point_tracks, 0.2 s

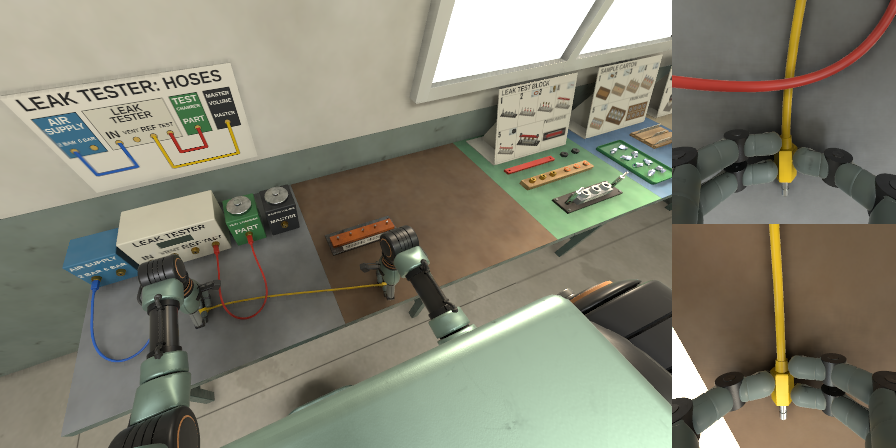R 148 188 802, 0 61 79, -9 -79 61, 10, tips 0 -15 130, 12 11 131, -12 12 131. L -378 250 754, -1 61 79, 33 75 -57, 9, tips 0 15 129, 12 -10 130, -12 -12 131. Base. Camera 754, 0 -61 -79
0: (389.6, 265.2, 0.707)
1: (384.0, 288.6, 0.793)
2: (382.0, 279.5, 0.811)
3: (0.000, -0.015, 0.130)
4: (0.012, 0.011, 0.131)
5: (-0.012, 0.012, 0.131)
10: (185.8, 293.0, 0.659)
11: (204.6, 314.2, 0.746)
12: (204.1, 304.9, 0.762)
13: (0.000, 0.015, 0.129)
14: (0.012, -0.010, 0.130)
15: (-0.012, -0.012, 0.131)
base: (0.000, 0.000, 0.000)

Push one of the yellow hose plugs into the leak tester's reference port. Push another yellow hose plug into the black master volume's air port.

0: (393.3, 269.4, 0.691)
1: (386.7, 291.2, 0.780)
2: (385.4, 285.0, 0.793)
3: (0.000, -0.012, 0.128)
4: (0.012, 0.008, 0.129)
5: (-0.012, 0.009, 0.130)
10: (184.7, 297.9, 0.643)
11: (204.0, 317.5, 0.732)
12: (203.7, 310.8, 0.744)
13: (0.000, 0.009, 0.126)
14: (0.012, -0.007, 0.129)
15: (-0.012, -0.006, 0.128)
